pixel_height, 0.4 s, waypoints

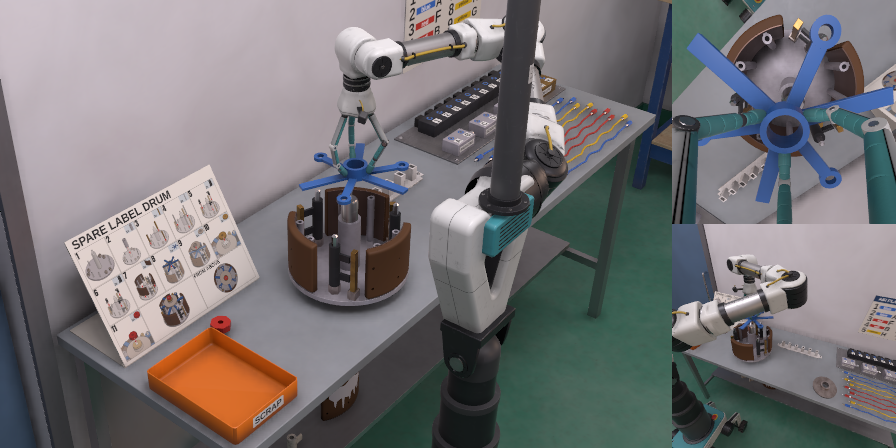R 54 1156 1944, 1 100 1, -93 1 36, 48, tips 0 -29 198, 26 16 199, -26 16 199. Base. Camera 1463, 0 56 83, 100 -1 0

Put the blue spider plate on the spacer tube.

R348184265500507501485t500526492i464479485m535480486 B500500500
